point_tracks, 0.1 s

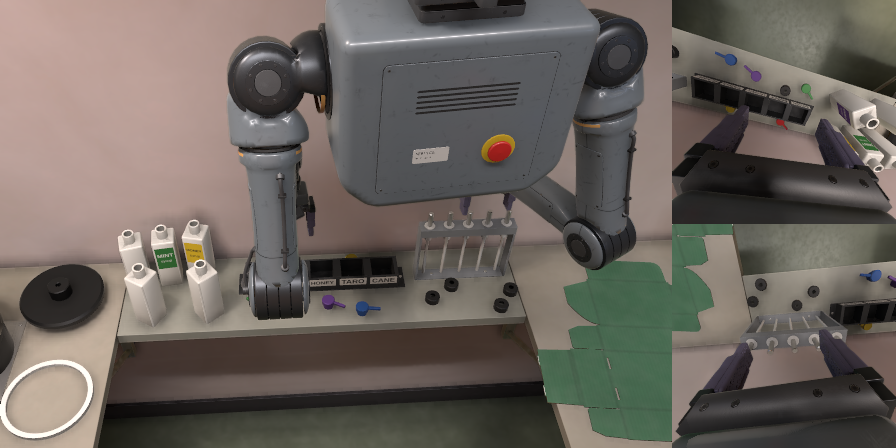R 344 -43 1552, -1 71 70, -99 11 -12, 94. L -109 15 1503, -1 72 70, -99 11 -12, 94. Base. Camera 1336, 1 -71 -70
0: (494.0, 163.7, 1.468)
1: (508.6, 201.6, 1.559)
2: (461.0, 206.9, 1.545)
10: (283.5, 189.3, 1.419)
11: (260.3, 232.6, 1.496)
12: (311.3, 226.9, 1.510)
base: (0.000, 0.000, 0.000)

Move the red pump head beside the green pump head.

0: (493.8, 163.6, 1.468)
1: (508.5, 201.5, 1.559)
2: (460.9, 206.8, 1.545)
10: (283.4, 189.0, 1.419)
11: (260.2, 232.3, 1.496)
12: (311.2, 226.6, 1.510)
base: (0.006, 0.000, -0.049)
